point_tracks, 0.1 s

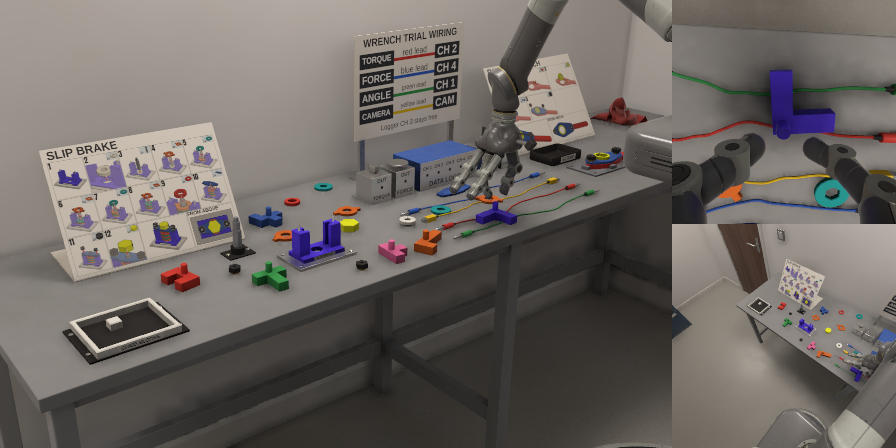R 414 -91 2073, -3 93 35, -81 19 -56, 33, tips 0 -29 176, 30 124 158, 0 28 178, -30 124 158. Base. Camera 1582, -1 -93 -38
0: (500.4, 142.3, 2.030)
1: (502.8, 185.9, 2.088)
2: (488.4, 189.2, 2.058)
3: (0.000, -0.029, 0.176)
4: (0.030, 0.124, 0.158)
5: (0.000, 0.028, 0.178)
6: (-0.030, 0.124, 0.158)
base: (0.000, 0.000, 0.000)

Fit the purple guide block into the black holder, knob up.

0: (500.3, 143.9, 2.032)
1: (501.8, 187.5, 2.088)
2: (489.1, 190.5, 2.061)
3: (0.000, -0.025, 0.177)
4: (0.030, 0.125, 0.156)
5: (0.000, 0.022, 0.178)
6: (-0.030, 0.125, 0.156)
